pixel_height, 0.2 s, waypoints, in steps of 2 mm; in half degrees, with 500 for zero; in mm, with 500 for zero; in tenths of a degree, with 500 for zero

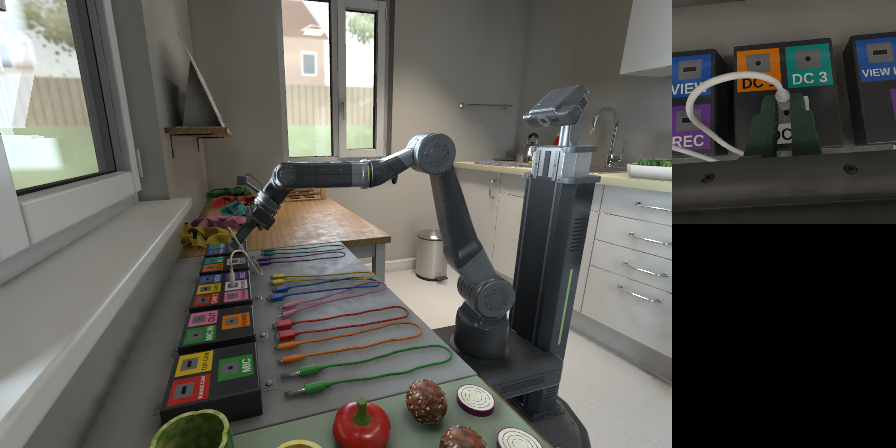R -271 260 830, -63 75 -19, -28 0 96, 10. Base. Camera 1103, 0 25 97, 100 2 0

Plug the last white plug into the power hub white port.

R235244419500500500490 B500500500
